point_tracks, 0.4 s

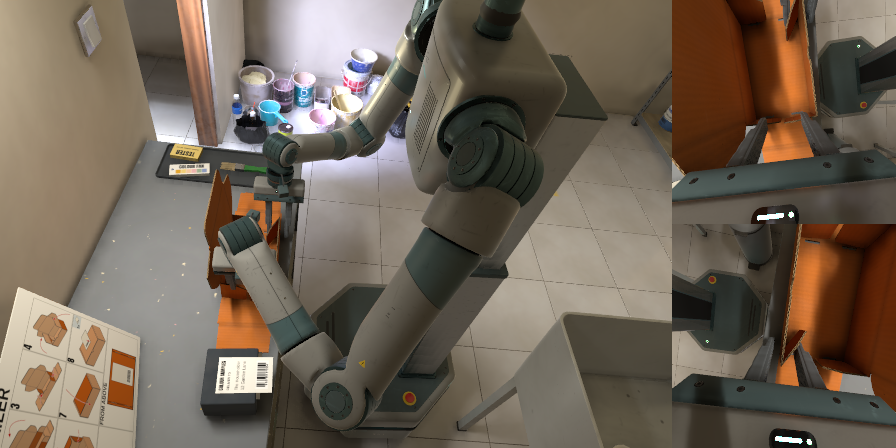R -162 21 1244, -11 78 62, -99 -6 -10, 36. L -210 146 1073, -11 46 88, 99 6 10, 62. Base. Camera 1012, 12 -64 -76
0: (278.3, 195.4, 1.170)
1: (287.1, 230.9, 1.247)
2: (266.9, 229.7, 1.241)
10: (244.9, 264.7, 0.967)
11: (265.3, 284.0, 1.077)
12: (230.7, 282.5, 1.069)
base: (0.000, 0.000, 0.000)

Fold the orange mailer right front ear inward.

0: (280.2, 197.0, 1.168)
1: (282.4, 232.1, 1.243)
2: (275.2, 231.7, 1.241)
10: (245.5, 267.5, 0.976)
11: (265.3, 286.8, 1.086)
12: (230.9, 285.3, 1.077)
